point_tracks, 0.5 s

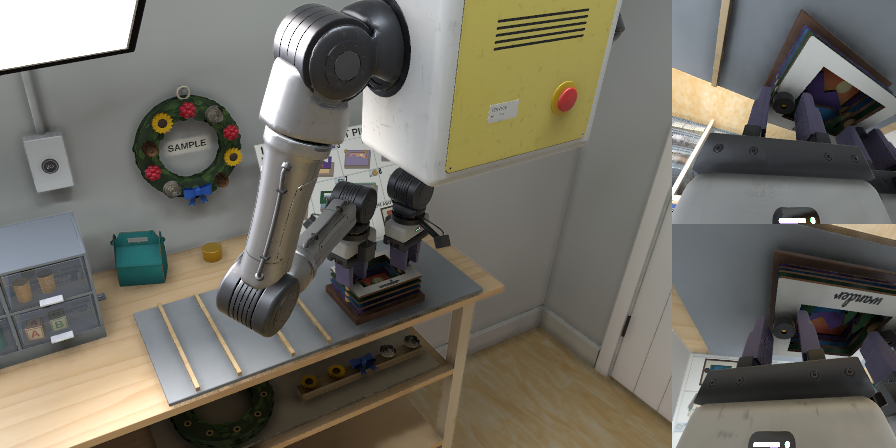R 150 75 1290, -1 86 51, -66 38 -65, 33. L 32 106 1234, -1 86 51, 66 -37 65, 33. Base. Camera 814, 1 -86 -51
0: (407.6, 209.6, 1.229)
1: (410.3, 252.5, 1.308)
2: (396.3, 262.4, 1.273)
10: (351.9, 224.4, 1.173)
11: (358.4, 268.5, 1.251)
12: (342.1, 279.2, 1.217)
base: (0.000, 0.000, 0.000)

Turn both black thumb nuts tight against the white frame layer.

0: (407.6, 209.4, 1.230)
1: (411.4, 256.7, 1.293)
2: (395.1, 257.9, 1.288)
10: (352.1, 224.4, 1.174)
11: (358.9, 273.1, 1.237)
12: (341.7, 274.3, 1.232)
